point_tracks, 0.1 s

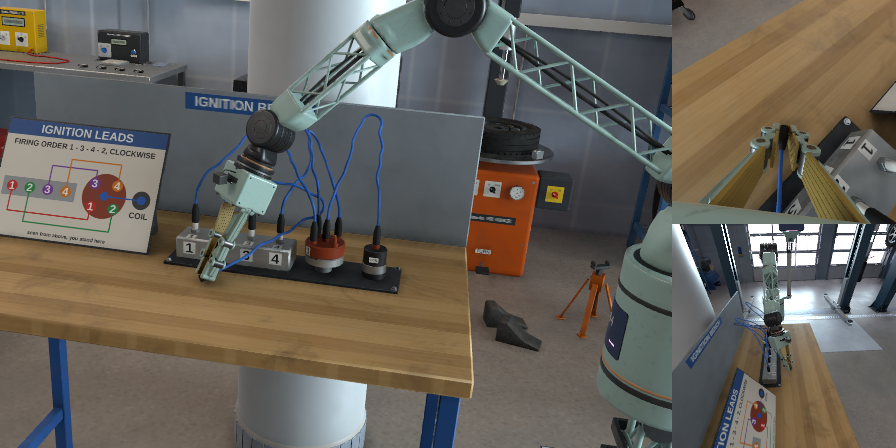R -288 99 1612, -43 90 10, -52 -33 79, 17. Base. Camera 692, 7 -94 -34
0: (229.5, 219.1, 1.600)
1: (210.7, 269.9, 1.597)
2: (204.6, 263.8, 1.626)
base: (0.000, 0.000, 0.000)

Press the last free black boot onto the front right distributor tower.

0: (229.5, 216.6, 1.598)
1: (209.3, 266.1, 1.602)
2: (206.0, 262.7, 1.618)
